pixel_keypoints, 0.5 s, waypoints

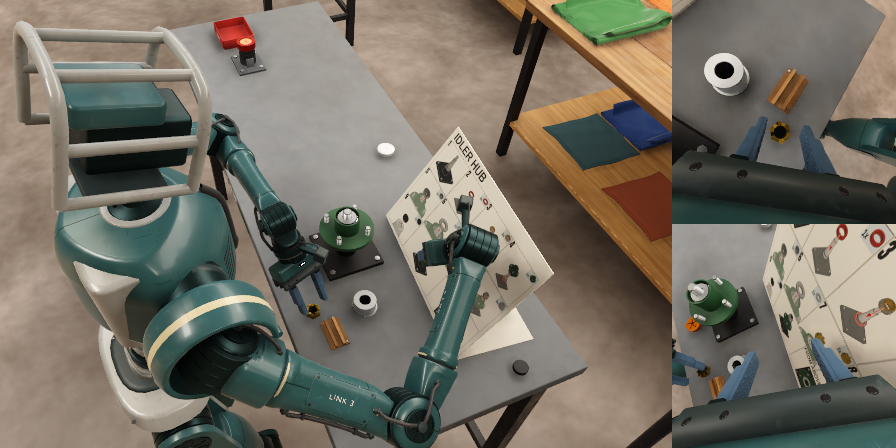R 213 60 1156, -9 11 99, 99 -11 11, 72. L -50 169 1241, 32 85 43, -73 50 -46, 46. Base. Camera 1108, 1 -64 -77

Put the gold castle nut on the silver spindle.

R622537500 L453562502470636508484604514 B500500500
